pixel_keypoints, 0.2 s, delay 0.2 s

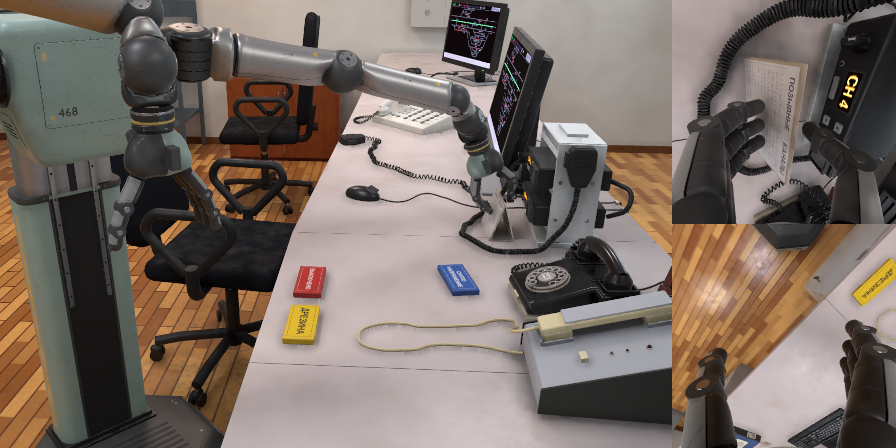R -253 4 964, -1 93 38, 75 -24 62, 126, tips 0 -75 145, 23 74 147, 0 74 147, -23 74 147. L 422 -59 1701, 40 85 33, 91 -35 -20, 41, tips 0 30 145, 23 -29 147, 0 -29 147, -23 -29 146. Camera 666, 0 -93 -38

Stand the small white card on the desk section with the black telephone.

R321385500281522500371485500 L645404500668459501651470499t500492500i500509500m500509500r500508500
